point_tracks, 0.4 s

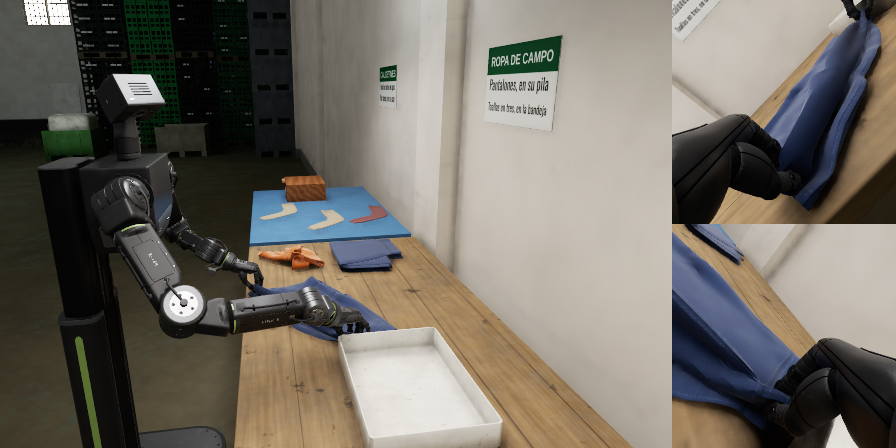R 42 299 1271, 24 86 45, 72 -47 52, 1, tips 14 23 104, 18 37 104, 3 37 104, -10 38 102, -23 71 92. L -265 215 1580, 35 89 28, -93 35 8, 0, tips 14 -31 105, 18 -43 106, 4 -42 106, -10 -39 102, -23 -40 91. Base. Camera 1470, -1 -96 -28
0: (340.2, 299.0, 1.217)
1: (347.8, 336.7, 1.265)
2: (353.4, 332.0, 1.276)
3: (0.014, 0.023, 0.104)
4: (0.018, 0.037, 0.104)
5: (0.003, 0.037, 0.104)
6: (-0.010, 0.038, 0.102)
7: (-0.023, 0.071, 0.092)
10: (241.0, 256.1, 1.546)
11: (253.0, 288.4, 1.581)
12: (258.5, 286.4, 1.579)
13: (0.014, -0.031, 0.105)
14: (0.018, -0.043, 0.106)
15: (0.004, -0.042, 0.106)
16: (-0.010, -0.039, 0.102)
17: (-0.023, -0.040, 0.091)
base: (0.000, 0.000, 0.000)

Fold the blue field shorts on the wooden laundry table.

0: (332.5, 304.0, 1.204)
1: (345.8, 337.3, 1.263)
2: (350.7, 332.1, 1.272)
3: (0.016, 0.052, 0.092)
4: (0.015, 0.022, 0.095)
5: (0.004, 0.029, 0.100)
6: (-0.010, 0.039, 0.102)
10: (233.5, 258.9, 1.542)
11: (251.2, 289.0, 1.578)
12: (256.3, 286.0, 1.577)
13: (0.017, -0.065, 0.086)
14: (0.015, -0.021, 0.095)
15: (0.004, -0.032, 0.100)
16: (-0.010, -0.038, 0.102)
